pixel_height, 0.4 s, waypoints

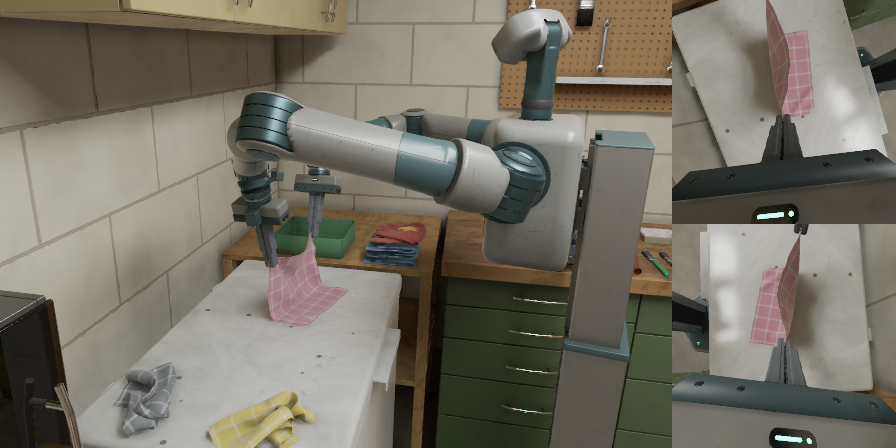R -62 505 1493, -10 94 -33, -91 5 40, 2. L -157 505 1281, 13 97 18, 91 -5 -41, 2. Base. Camera 665, 0 30 95, 100 -1 0

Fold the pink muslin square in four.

R300242127501501502498 L258270127501500502499 B500500500
